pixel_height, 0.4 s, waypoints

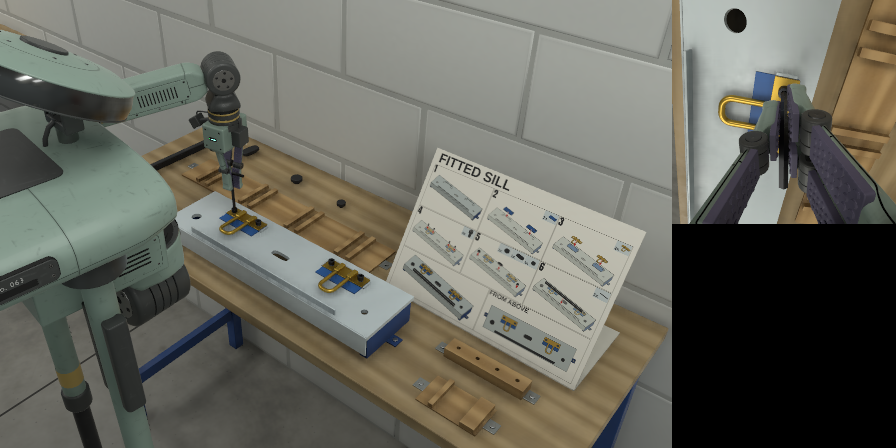R -222 831 1307, 0 100 0, 49 0 87, 5. Base. Camera 976, 0 59 81, 100 -1 0

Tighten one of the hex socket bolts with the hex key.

R229182140500500500495 B500500500
